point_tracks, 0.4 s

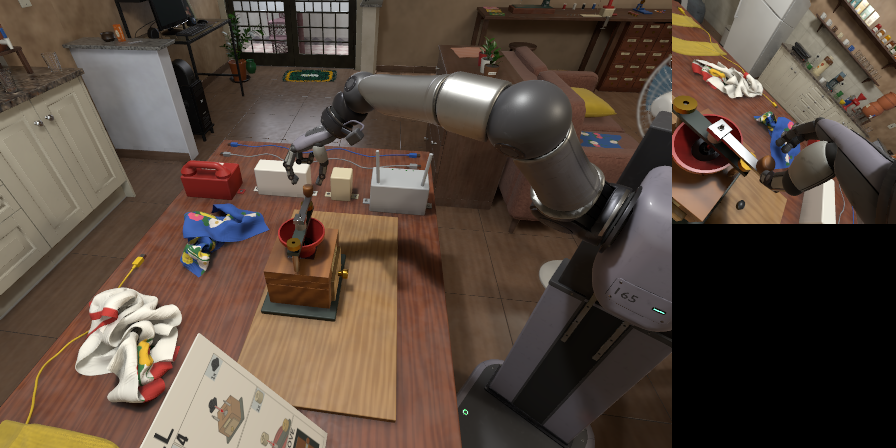R -60 -92 721, -6 83 55, -99 -12 7, 36, tips 13 15 105, 20 63 105, 6 64 106, -8 34 55. Base. Camera 1501, -1 -76 -65
0: (306.7, 119.7, 0.655)
1: (319.3, 179.5, 0.719)
2: (292.4, 176.4, 0.723)
3: (0.013, 0.015, 0.105)
4: (0.020, 0.063, 0.105)
5: (0.006, 0.064, 0.106)
6: (-0.008, 0.034, 0.055)
base: (0.000, 0.000, 0.000)

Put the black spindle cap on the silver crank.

0: (305.3, 114.6, 0.671)
1: (320.6, 170.3, 0.744)
2: (294.1, 171.7, 0.738)
